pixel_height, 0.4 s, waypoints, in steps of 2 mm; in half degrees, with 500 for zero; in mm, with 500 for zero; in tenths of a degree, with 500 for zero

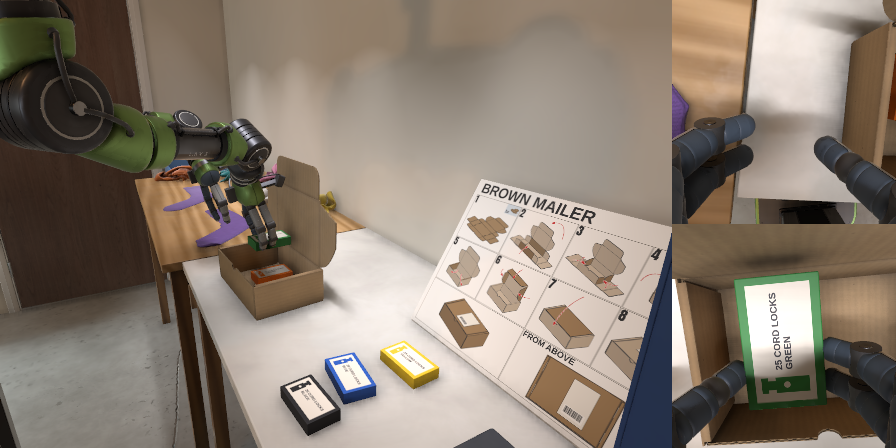R -170 329 876, 17 98 12, 53 2 -85, 47, tips 0 -32 145, 12 32 147, -12 32 147. L -290 321 1013, 26 97 3, 49 -10 -86, 40, tips 0 29 145, 12 -28 147, -12 -28 147. Base. Camera 1222, 0 32 95, 100 1 0

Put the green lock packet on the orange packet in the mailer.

R261260416500500500486t500513497i500490498m500489498 L222214450500500500501t500500500i500500500m500500500 B500500500
